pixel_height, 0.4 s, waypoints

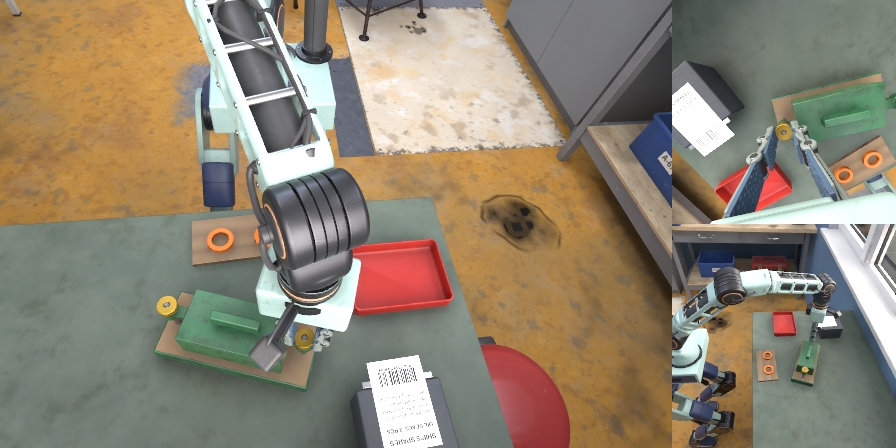R 7 550 179, 0 100 0, -98 0 19, 25. Base. Camera 660, 7 84 54, 100 -9 0

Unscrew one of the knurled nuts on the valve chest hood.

R303334112500402500476 B500500500
